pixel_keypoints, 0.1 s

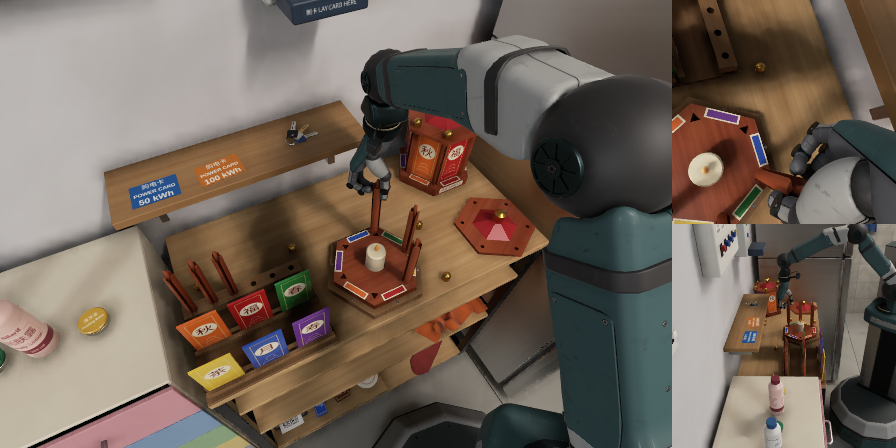R 97 -55 730, 50 74 45, -65 -1 76, 5, tips 18 53 118, 23 75 95, 4 71 102. Base. Camera 730, -1 -60 -80

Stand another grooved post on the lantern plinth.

R522378504555456507547456501t500514491i500498501m500498501 B500500500
